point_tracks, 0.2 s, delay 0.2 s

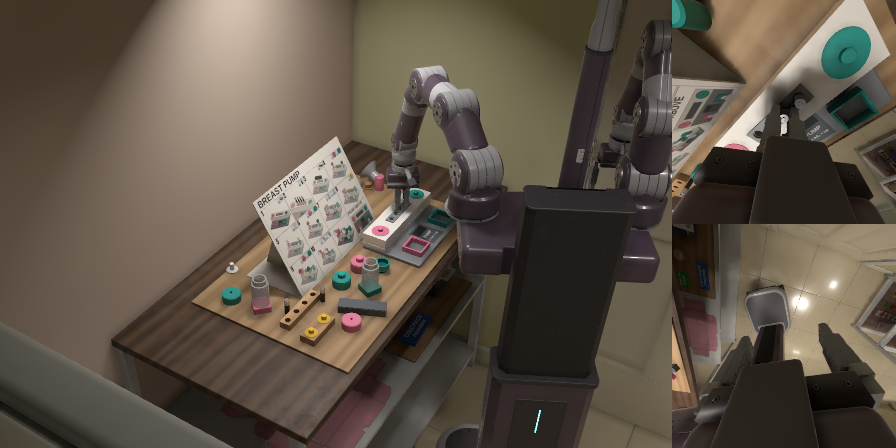R 733 -98 2042, 0 81 58, 100 5 -7, 94. L 199 -59 2336, 1 82 58, 100 -2 1, 13. Base. Camera 2250, 0 -81 -58
0: (620.0, 147.0, 1.972)
1: (588.5, 185.3, 2.046)
2: (632.2, 187.2, 2.038)
10: (402.1, 170.0, 2.267)
11: (405.9, 203.6, 2.336)
12: (395.1, 203.8, 2.336)
base: (0.000, 0.000, 0.000)

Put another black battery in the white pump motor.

0: (620.0, 147.0, 1.972)
1: (588.4, 185.3, 2.045)
2: (632.2, 187.3, 2.037)
10: (402.3, 170.0, 2.267)
11: (408.5, 203.5, 2.336)
12: (392.8, 203.8, 2.336)
